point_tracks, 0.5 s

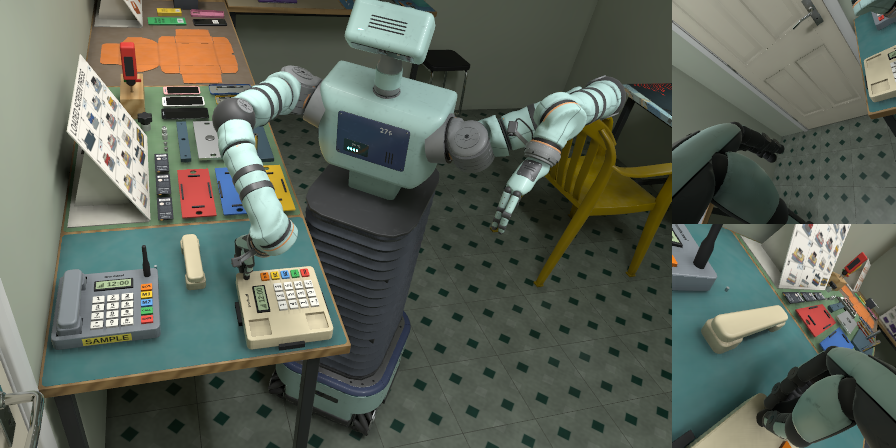R -198 100 1256, -12 78 61, -50 -58 64, 5, tips 13 31 103, 20 44 105, 5 54 104. L 328 -19 1098, -11 79 61, 55 -46 70, 81, tips 13 10 103, 18 -89 104, 3 -90 105. Base. Camera 933, 11 -78 -61
0: (245.7, 225.7, 1.182)
1: (246.8, 272.0, 1.248)
2: (242.2, 264.8, 1.264)
3: (0.013, 0.031, 0.103)
4: (0.020, 0.044, 0.105)
5: (0.005, 0.054, 0.104)
10: (525.6, 160.0, 1.025)
11: (514.7, 202.0, 1.133)
12: (496.5, 225.5, 1.063)
13: (0.013, 0.010, 0.103)
14: (0.018, -0.089, 0.104)
15: (0.003, -0.090, 0.105)
base: (0.000, 0.000, 0.000)

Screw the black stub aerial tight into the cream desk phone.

0: (244.9, 225.5, 1.184)
1: (241.1, 270.8, 1.250)
2: (247.0, 266.0, 1.264)
3: (0.014, 0.043, 0.099)
4: (0.018, 0.038, 0.103)
5: (0.005, 0.046, 0.102)
10: (525.4, 159.8, 1.025)
11: (514.4, 201.7, 1.133)
12: (496.3, 225.3, 1.063)
